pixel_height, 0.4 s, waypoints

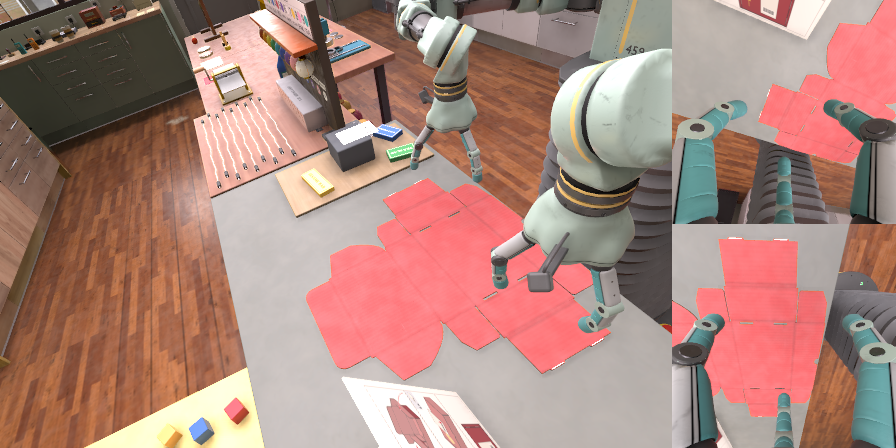R 141 494 667, 1 100 1, 100 -1 -9, 142, tips 0 -80 147, 68 39 147, -68 39 147. L 177 416 273, -2 100 6, -97 -4 23, 96, tips 0 58 148, 48 -27 148, -48 -27 148. Base. Camera 650, -16 68 72, 97 23 0

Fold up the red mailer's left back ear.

R449188086499447500495t500501500i500500500m500500500 L537289206505450498507t500501499i503499498m497499498 B500500500
